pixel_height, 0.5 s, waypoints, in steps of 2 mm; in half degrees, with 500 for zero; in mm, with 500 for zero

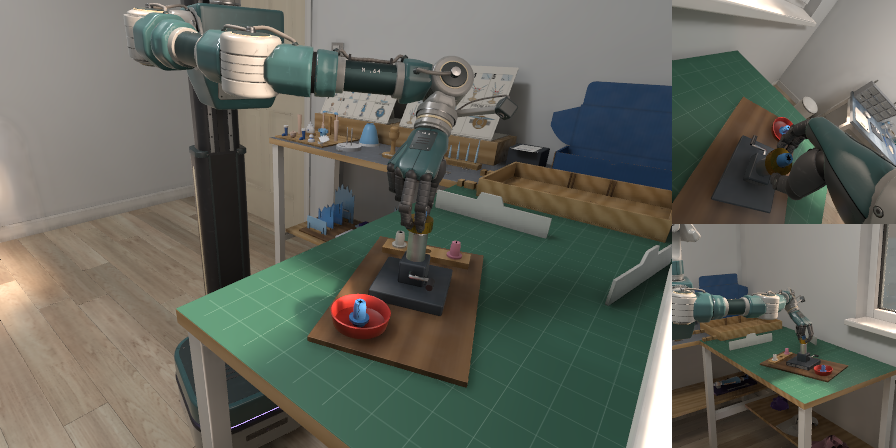R 144 238 603, 1 100 1, -51 2 -86, 34, tips 14 22 124, 24 71 125, 6 71 124, -10 42 56, -22 41 51. Camera 1179, 1 39 92, 100 -4 0

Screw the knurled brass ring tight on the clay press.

R419217470501509501486t502507499i500497500m500497500r500501500l500500500
